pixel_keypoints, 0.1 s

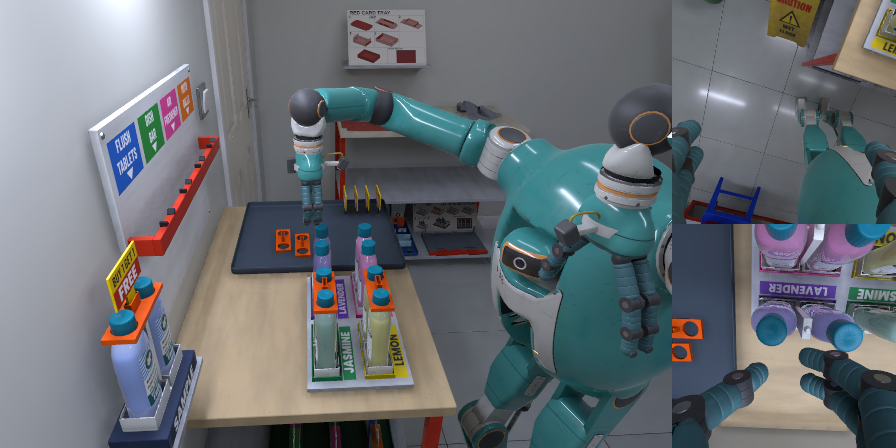R -56 -21 994, 0 89 46, 17 46 -87, 24, tips 0 -21 145, 12 20 147, -12 20 146. L 319 100 574, 0 88 48, -31 -45 84, 126, tips 0 75 145, 12 -74 147, -12 -74 147. Base. Camera 676, 0 -88 -47

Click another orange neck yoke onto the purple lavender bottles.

R470400546474467546469481542t500501500i500500500m500500500 L777491500 B500500500
